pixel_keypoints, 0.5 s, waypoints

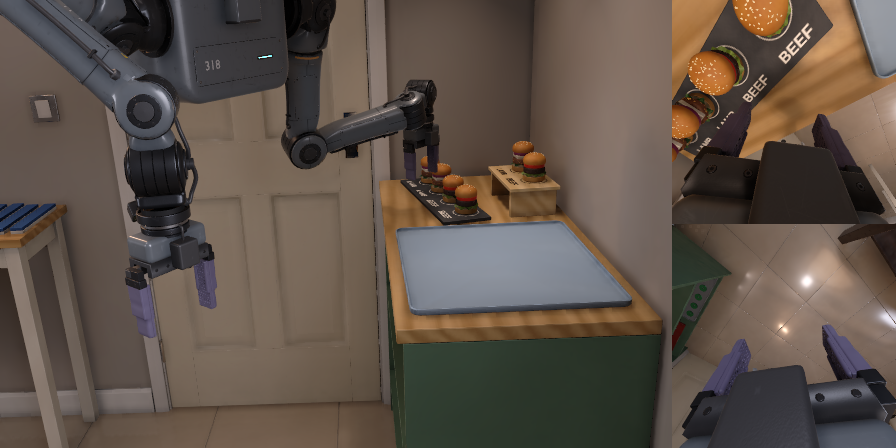R -219 123 957, 6 94 33, -64 28 -71, 94. L 231 -142 1852, 6 94 33, -72 27 -64, 80. Base. Camera 1460, -6 -94 -33

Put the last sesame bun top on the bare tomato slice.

done
